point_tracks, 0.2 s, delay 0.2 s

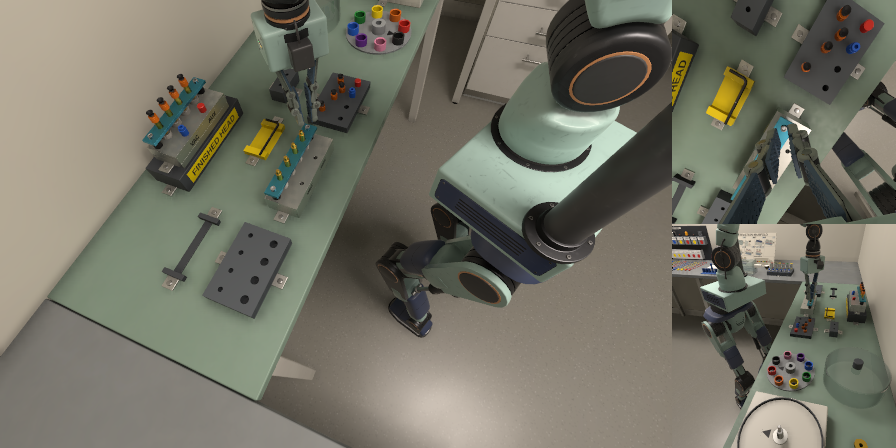R -58 -211 621, 5 44 90, 92 -37 13, 14. Camera 1430, -5 -44 -90
0: (293.7, 53.2, 0.514)
1: (295.6, 113.6, 0.619)
2: (312.3, 107.8, 0.623)

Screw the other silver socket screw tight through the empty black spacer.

0: (294.4, 58.4, 0.521)
1: (300.2, 120.5, 0.623)
2: (308.8, 108.3, 0.635)
